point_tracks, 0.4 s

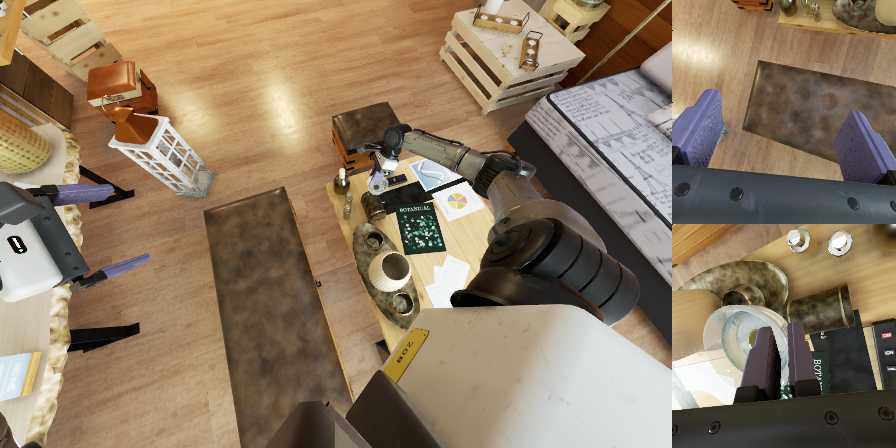R 154 -183 864, -29 61 73, -16 -79 60, 11. L -304 6 310, 38 -26 89, 40 91 10, 94. Camera 1030, 0 -36 -93
0: (389.5, 149.1, 0.776)
1: (375.9, 178.3, 0.855)
2: (373.8, 173.1, 0.873)
10: (-50.1, 264.6, 0.203)
11: (135.1, 264.4, 0.316)
12: (94.2, 189.4, 0.304)

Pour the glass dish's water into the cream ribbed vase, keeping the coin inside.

0: (389.6, 171.4, 0.748)
1: (379.0, 200.6, 0.826)
2: (376.2, 197.1, 0.838)
10: (-50.2, 264.1, 0.203)
11: (135.0, 264.2, 0.316)
12: (94.2, 189.1, 0.304)
